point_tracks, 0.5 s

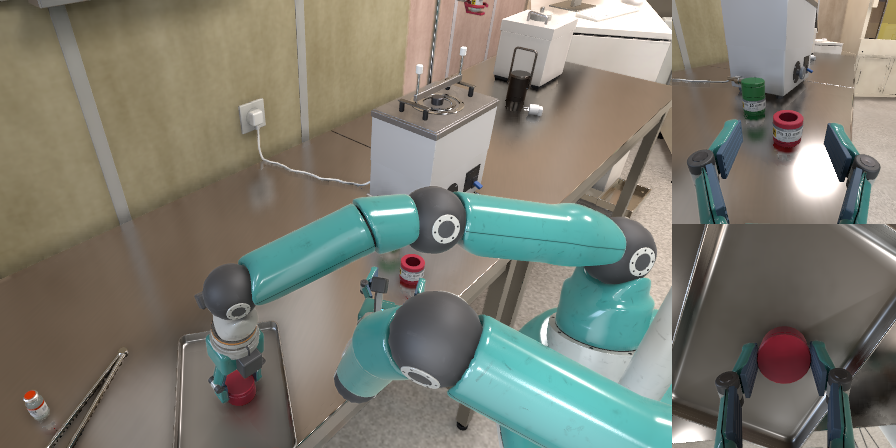R -158 255 792, -10 72 69, 75 -40 52, 49. L 115 104 916, 35 -56 75, 94 20 -29, 78. Camera 710, 0 -80 -60
0: (234.2, 339.2, 0.709)
1: (218.9, 392.9, 0.774)
2: (255.3, 368.8, 0.810)
10: (378.1, 324.1, 0.826)
11: (422.1, 284.6, 0.903)
12: (371.4, 272.2, 0.930)

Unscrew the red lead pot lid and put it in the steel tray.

0: (234.3, 340.5, 0.712)
1: (215.9, 396.0, 0.773)
2: (258.2, 368.0, 0.815)
10: (378.3, 324.1, 0.826)
11: (422.2, 284.6, 0.903)
12: (371.5, 272.2, 0.930)
